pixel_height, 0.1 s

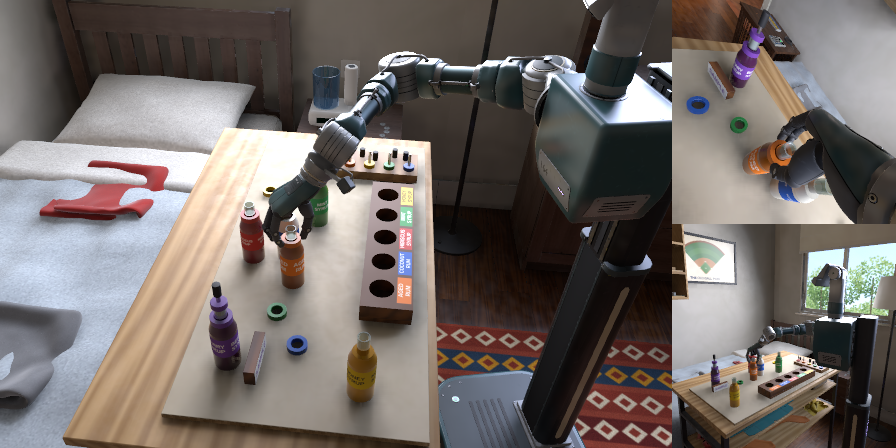R -82 789 930, 0 100 0, -93 0 -36, 35, tips 15 21 124, 24 71 125, 6 72 125, -10 42 59, -22 41 53. Base. Camera 934, 1 63 78, 100 -2 0

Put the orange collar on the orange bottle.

R290235146500500500486t500501500i500500500r500499502l501500500 B500500500
